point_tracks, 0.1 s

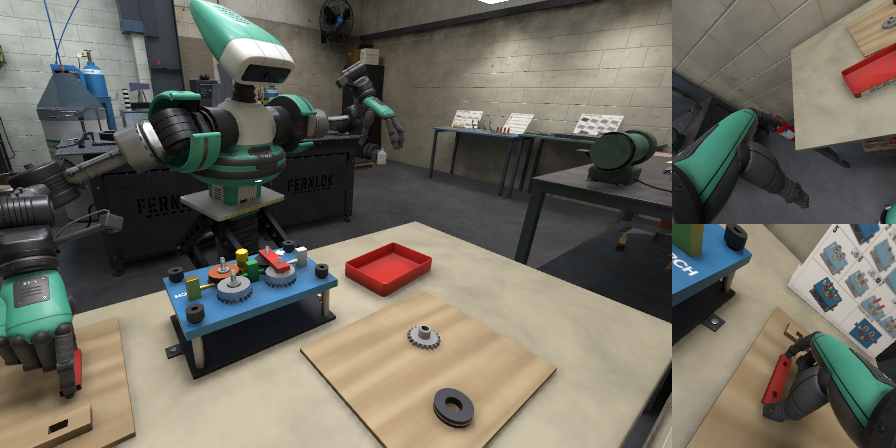R -372 198 456, -3 93 36, 59 31 -75, 51, tips 15 2 125, 15 91 126, 7 45 63, -10 42 56, -22 42 50. L 130 -246 996, -2 93 36, -83 -22 51, 96, tips 15 12 123, 21 -106 124, 4 -106 125, -13 -107 122, -28 -104 102. Base. Camera 383, 3 -93 -36
0: (42.9, 291.4, 0.412)
1: (68.8, 349.7, 0.482)
2: (67.5, 382.2, 0.429)
3: (0.015, 0.002, 0.125)
4: (0.015, 0.091, 0.126)
5: (0.007, 0.045, 0.063)
6: (-0.010, 0.042, 0.056)
7: (-0.022, 0.042, 0.050)
10: (380.6, 100.5, 0.953)
11: (361.1, 140.8, 1.026)
12: (395.3, 144.2, 0.967)
13: (0.015, 0.012, 0.123)
14: (0.021, -0.106, 0.124)
15: (0.004, -0.106, 0.125)
16: (-0.013, -0.107, 0.122)
17: (-0.028, -0.104, 0.102)
base: (0.000, 0.000, 0.000)

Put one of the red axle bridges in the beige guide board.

0: (42.9, 291.4, 0.412)
1: (68.9, 349.5, 0.482)
2: (67.5, 382.6, 0.428)
3: (0.015, 0.001, 0.125)
4: (0.015, 0.093, 0.125)
5: (0.007, 0.044, 0.063)
6: (-0.010, 0.042, 0.057)
7: (-0.021, 0.041, 0.051)
10: (380.6, 100.5, 0.953)
11: (361.1, 140.8, 1.025)
12: (395.4, 144.3, 0.967)
